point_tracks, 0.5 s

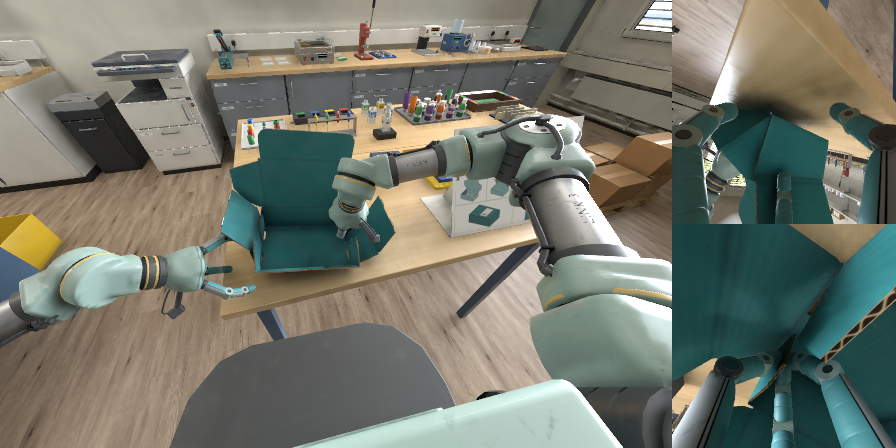R 25 12 635, -6 40 91, -99 10 -10, 0, tips 0 -11 146, 4 3 145, -6 2 145. L -228 98 529, 62 7 78, -77 26 58, 110, tips 0 62 147, 54 -31 147, -55 -32 146. Base. Head -11 46. Camera 511, 0 -70 -72
0: (348.5, 207.5, 0.525)
1: (347.3, 226.8, 0.636)
2: (340.3, 227.5, 0.634)
3: (0.000, -0.011, 0.146)
4: (0.004, 0.003, 0.145)
5: (-0.006, 0.002, 0.145)
10: (179.9, 269.1, 0.435)
11: (225.4, 268.5, 0.567)
12: (254.1, 260.2, 0.492)
13: (0.000, 0.062, 0.147)
14: (0.054, -0.031, 0.147)
15: (-0.055, -0.032, 0.146)
base: (0.000, 0.000, 0.000)
head: (-0.195, 0.799)

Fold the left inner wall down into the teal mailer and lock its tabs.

0: (348.0, 209.7, 0.531)
1: (350.3, 228.6, 0.642)
2: (336.9, 230.0, 0.638)
3: (0.000, 0.009, 0.134)
4: (-0.019, -0.011, 0.126)
5: (0.018, -0.010, 0.127)
10: (153.4, 258.6, 0.443)
11: (204.5, 267.8, 0.569)
12: (228.2, 266.4, 0.487)
13: (0.000, 0.063, 0.147)
14: (0.054, -0.032, 0.147)
15: (-0.053, -0.036, 0.146)
